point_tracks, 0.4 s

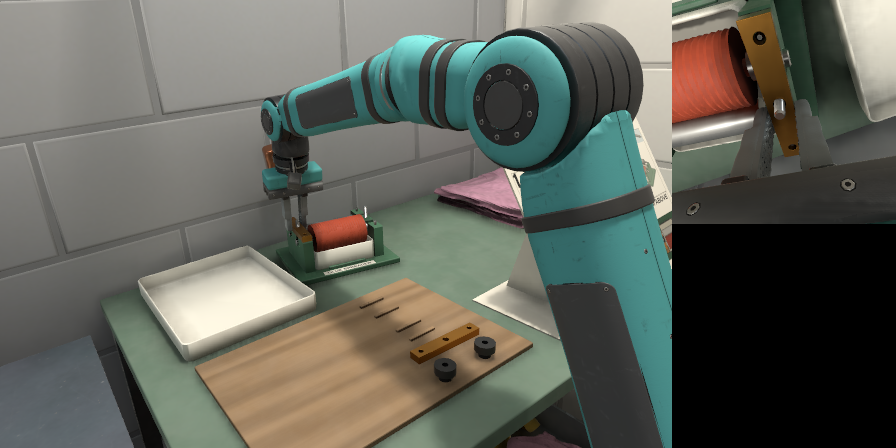R -84 -3 1022, 2 87 49, -93 20 -31, 20. Base. Camera 1256, -8 -93 -36
0: (290.9, 168.0, 0.962)
1: (303.8, 219.6, 1.028)
2: (285.5, 223.4, 1.016)
base: (0.000, 0.000, 0.000)

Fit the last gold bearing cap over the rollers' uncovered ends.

0: (291.0, 167.6, 0.962)
1: (306.3, 218.8, 1.029)
2: (282.9, 223.5, 1.014)
